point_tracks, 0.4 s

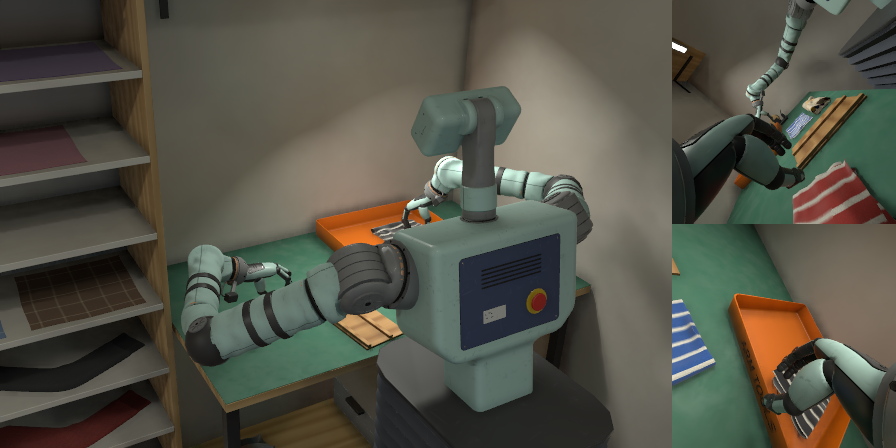R 220 19 2060, 7 92 39, -83 -16 53, 33, tips 13 17 104, 18 62 105, 3 62 105. L -129 160 1758, 40 70 60, -78 60 -18, 30, tips 13 -18 105, 18 -60 106, 4 -60 105. Base. Camera 1013, 2 -90 -44
0: (414.9, 188.4, 2.014)
1: (425.0, 231.6, 2.046)
2: (407.6, 228.3, 2.074)
3: (0.013, 0.017, 0.104)
4: (0.018, 0.062, 0.105)
5: (0.003, 0.062, 0.105)
10: (255.2, 257.5, 1.686)
11: (270.5, 298.9, 1.753)
12: (287.6, 285.7, 1.762)
13: (0.013, -0.018, 0.105)
14: (0.018, -0.060, 0.106)
15: (0.004, -0.060, 0.105)
base: (0.000, 0.000, 0.000)

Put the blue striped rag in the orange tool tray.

0: (418.5, 193.9, 1.985)
1: (427.8, 236.3, 2.029)
2: (408.3, 234.3, 2.043)
3: (0.013, 0.016, 0.104)
5: (0.004, 0.061, 0.106)
15: (0.004, -0.061, 0.106)
